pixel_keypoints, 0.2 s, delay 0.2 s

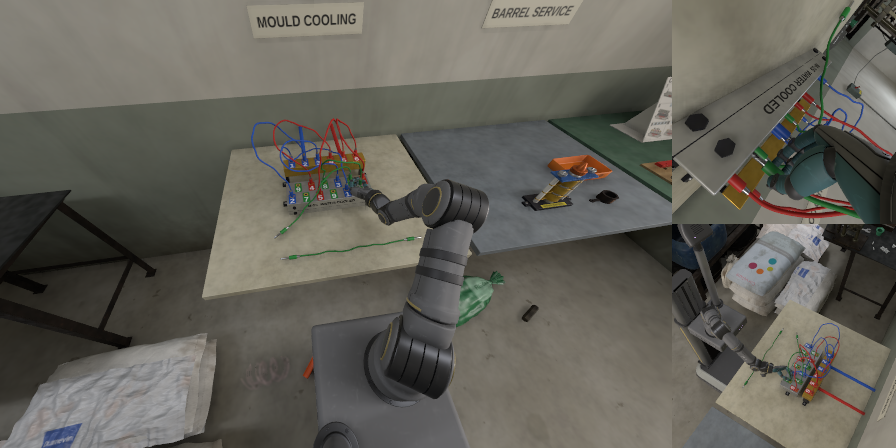R 92 -163 867, 13 -68 72, -99 -9 9, 7, tips 12 28 105, 19 48 105, 2 47 104. Base. Head -9 52. Camera 676, 0 -62 -78

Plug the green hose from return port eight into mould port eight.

R521468514524440514520439512t504535482i498483492m502483491 B500500500
